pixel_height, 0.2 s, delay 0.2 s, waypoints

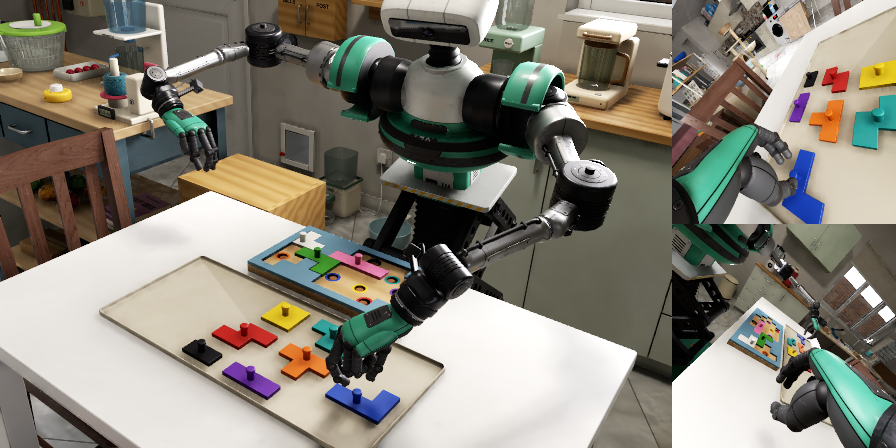R -284 574 1391, 20 96 -19, 70 -27 -66, 26, tips 15 26 124, 23 67 125, 7 67 125, -9 40 66, -21 39 59. L 54 674 803, -6 100 0, 98 6 16, 26, tips 15 -26 125, 24 -67 125, 6 -68 126, -10 -40 66, -22 -39 59. Base. Camera 737, 1 46 89, 100 -3 0

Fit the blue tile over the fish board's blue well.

R202164163500498500501t500500500i500500500m500500500r500500500l501500500 L357379054499500500499t500500500r500500500l500500500 B500500500
